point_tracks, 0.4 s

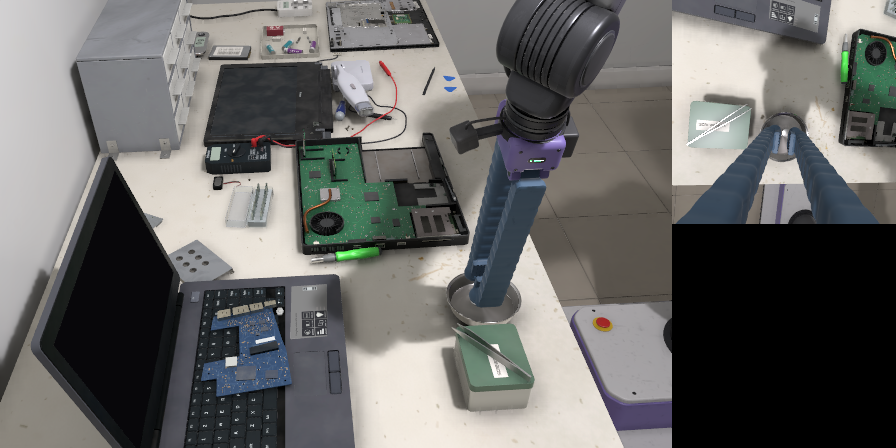R 213 78 970, 1 61 79, -6 -79 61, 13. Camera 748, -2 -78 -62
0: (500.0, 226.1, 0.875)
1: (487.0, 287.4, 0.960)
2: (482.4, 268.0, 0.980)

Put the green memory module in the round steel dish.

0: (486.8, 187.6, 0.876)
1: (476.0, 255.1, 0.958)
2: (468.0, 231.8, 0.983)
